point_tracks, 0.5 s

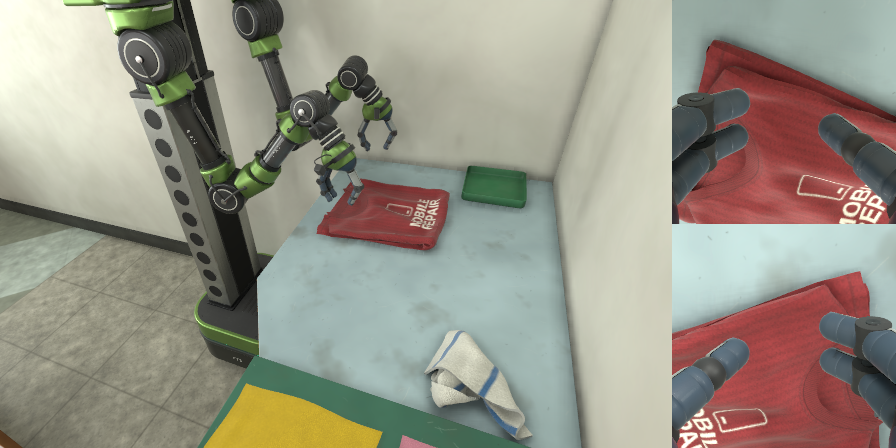R 13 -70 973, 6 80 60, -85 -28 45, 41, tips 0 -29 145, 12 29 146, -12 28 147. L 131 -254 1206, 6 80 60, 99 4 -14, 40, tips 0 29 146, 12 -28 146, -12 -28 146. Base. Camera 676, -6 -80 -60
0: (337.7, 153.8, 0.901)
1: (350.3, 198.9, 0.959)
2: (330.3, 193.1, 0.986)
3: (0.000, -0.029, 0.145)
4: (0.012, 0.029, 0.146)
5: (-0.012, 0.028, 0.147)
10: (376.2, 107.0, 1.134)
11: (385.4, 143.9, 1.202)
12: (366.5, 143.8, 1.210)
13: (0.000, 0.029, 0.146)
14: (0.012, -0.028, 0.146)
15: (-0.012, -0.028, 0.146)
base: (0.000, 0.000, 0.000)

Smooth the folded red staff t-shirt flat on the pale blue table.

0: (332.2, 158.2, 0.918)
1: (344.9, 202.3, 0.977)
2: (325.4, 196.5, 1.004)
3: (0.000, -0.030, 0.145)
4: (0.012, 0.029, 0.147)
10: (370.4, 112.3, 1.147)
11: (379.8, 148.5, 1.215)
12: (361.2, 148.3, 1.223)
